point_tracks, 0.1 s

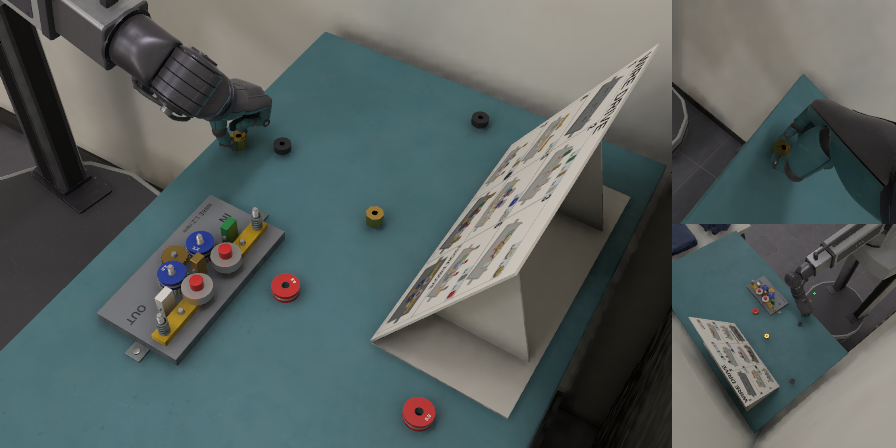R -152 -134 1229, -1 63 77, 45 -69 57, 2, tips 15 32 122, 16 66 123, 7 32 77, -8 29 70, -17 31 60. Base. Camera 890, 1 -63 -77
0: (228.0, 74.4, 1.136)
1: (231.9, 139.9, 1.222)
2: (239.4, 130.7, 1.235)
3: (0.015, 0.032, 0.122)
4: (0.016, 0.066, 0.123)
5: (0.007, 0.032, 0.077)
6: (-0.008, 0.029, 0.070)
7: (-0.017, 0.031, 0.060)
base: (0.000, 0.000, 0.000)

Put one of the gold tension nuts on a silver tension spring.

0: (227.8, 74.3, 1.136)
1: (232.0, 139.4, 1.223)
2: (238.7, 131.1, 1.234)
3: (0.016, 0.043, 0.118)
4: (0.016, 0.056, 0.121)
5: (0.007, 0.032, 0.072)
6: (-0.008, 0.028, 0.065)
7: (-0.017, 0.031, 0.057)
